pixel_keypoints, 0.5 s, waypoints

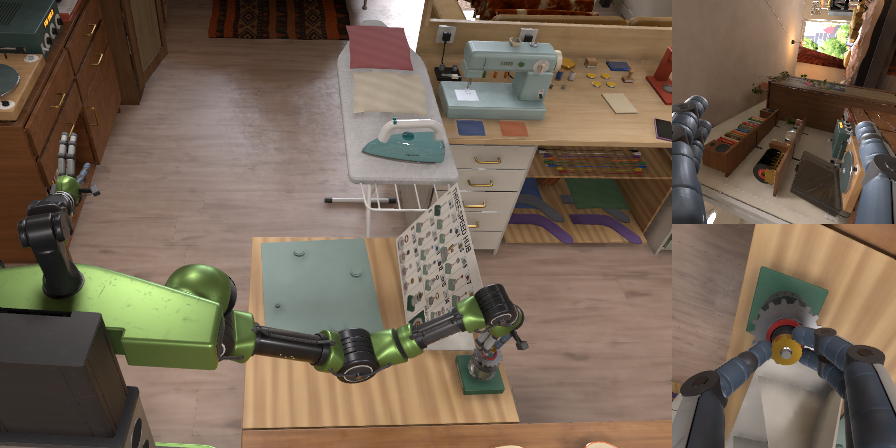R 404 317 1556, -8 69 72, -88 30 -38, 19, tips 0 -18 146, 12 16 147, -12 19 147. L -699 -191 1637, 5 -90 43, -6 43 90, 126, tips 0 75 145, 12 -74 147, -12 -74 147. Base. Camera 2203, 7 -70 -71

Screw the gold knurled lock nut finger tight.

R666640501654668508654693494t500493500i500508500m500504500 L233451500252414500234371500 B500500500
